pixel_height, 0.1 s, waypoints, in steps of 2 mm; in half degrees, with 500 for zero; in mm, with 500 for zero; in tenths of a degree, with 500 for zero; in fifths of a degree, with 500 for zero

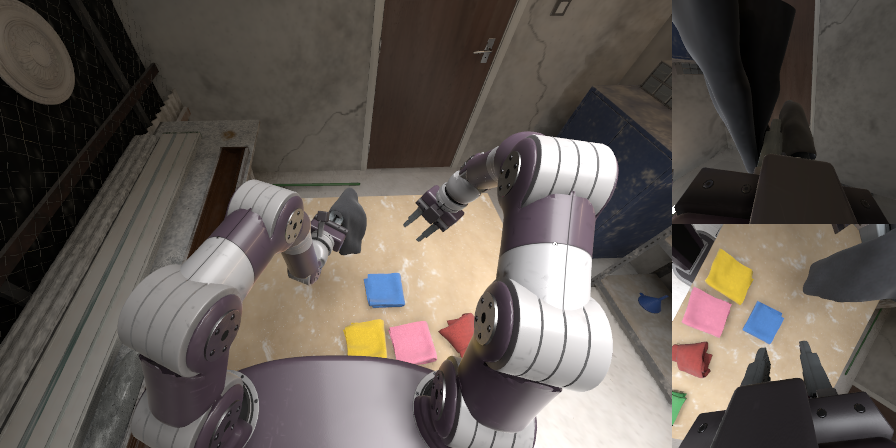R 208 602 453, -37 93 6, -63 -30 71, 40. L 13 617 528, 38 16 91, -89 -20 41, 10. Base. Head 0 52. Camera 1802, 0 79 62, 100 0 0

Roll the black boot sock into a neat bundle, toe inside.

R415228600500500500500 L340210593500500500496 B500500500 E499501
